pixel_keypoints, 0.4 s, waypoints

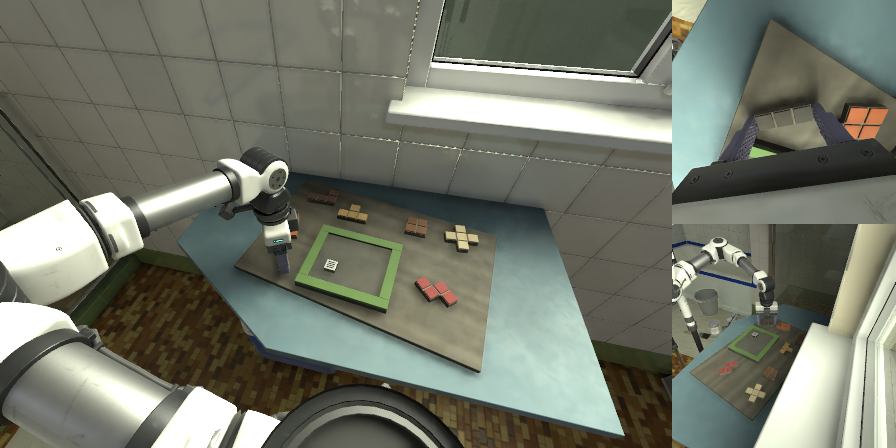R -122 65 658, 0 69 73, -27 -70 66, 77. Base. Camera 555, 0 -68 -73

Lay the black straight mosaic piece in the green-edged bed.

R436481491447562498442518488 B500500500
